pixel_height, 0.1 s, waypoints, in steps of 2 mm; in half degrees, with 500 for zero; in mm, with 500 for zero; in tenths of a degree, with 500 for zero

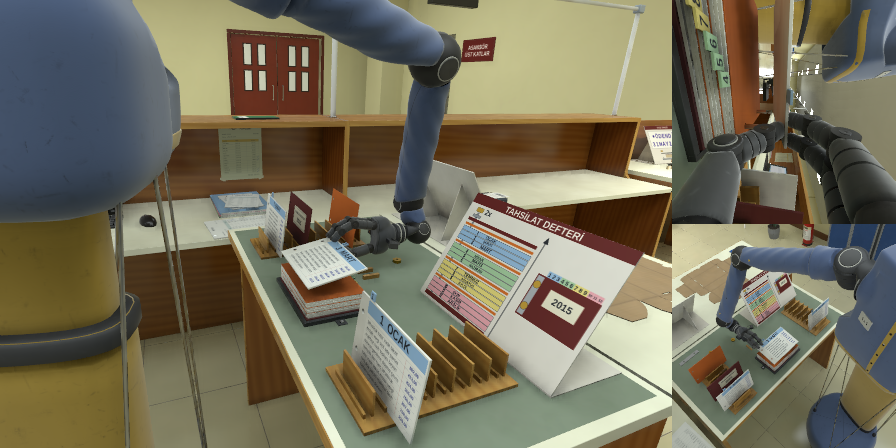R 11 418 1066, -93 -1 -37, 0 -100 2, 0, tips 0 -9 176, 15 11 178, -15 11 179. Base. Camera 1333, 1 33 94, 100 -3 0

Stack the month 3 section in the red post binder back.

R335243452499498499500t500524487i500481491m500479490 B500500500
